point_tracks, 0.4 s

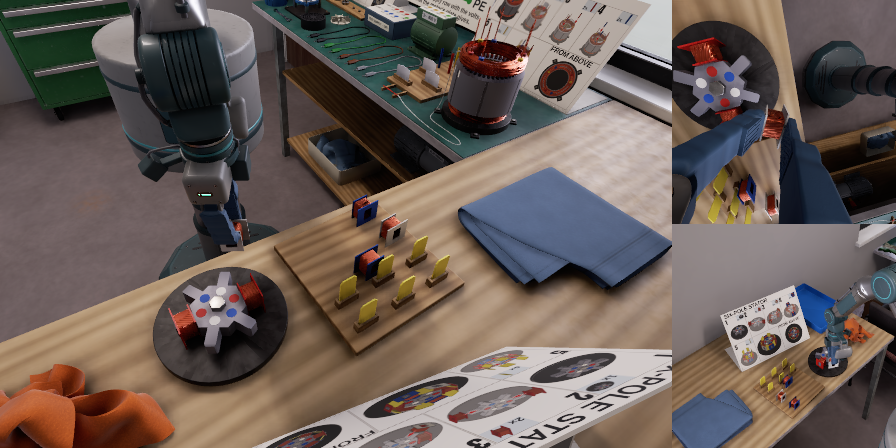R -161 -8 609, -4 60 80, -4 -80 60, 25. Camera 1358, 3 -70 -71
0: (212.1, 160.4, 0.513)
1: (226.7, 230.0, 0.596)
2: (230.2, 206.3, 0.623)

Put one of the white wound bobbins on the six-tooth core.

0: (208.3, 190.8, 0.541)
1: (222.1, 252.1, 0.625)
2: (225.8, 231.6, 0.648)
